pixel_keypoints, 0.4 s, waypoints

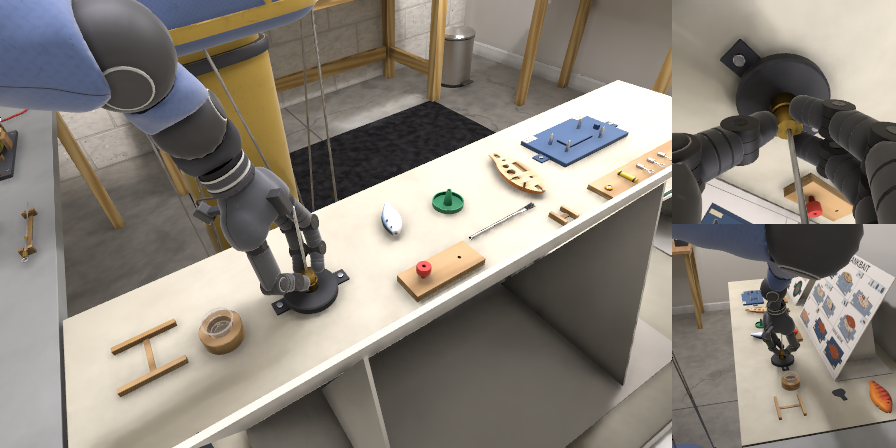R -48 68 582, 40 66 64, 24 -75 62, 8, tips 0 -16 176, 15 13 177, -15 16 178. Base. Camera 484, -10 -74 -66

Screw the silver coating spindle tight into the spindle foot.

R428468534461574512471560496t500521490i500483492m500481492 B500500500
